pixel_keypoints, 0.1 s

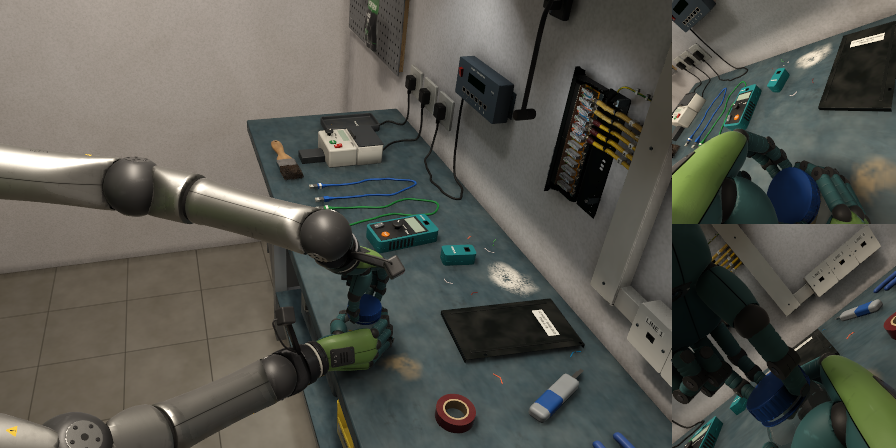R 58 159 1079, 29 -39 88, 96 7 -29, 32, tips 14 16 123, 22 67 124, 4 61 124, -13 67 121, -28 88 110. L 48 136 1031, -3 84 55, -52 46 -72, 51, tips 15 -14 125, 24 -79 125, 6 -79 125, -10 -41 65, -21 -39 59. Camera 784, 3 -83 -55

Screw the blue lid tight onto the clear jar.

R513689500521630498541634502t501533493i499482495m500488495r501491497l500501500 L532532501519631507536605494t503458486i498523495m499521493r500500497l501500497
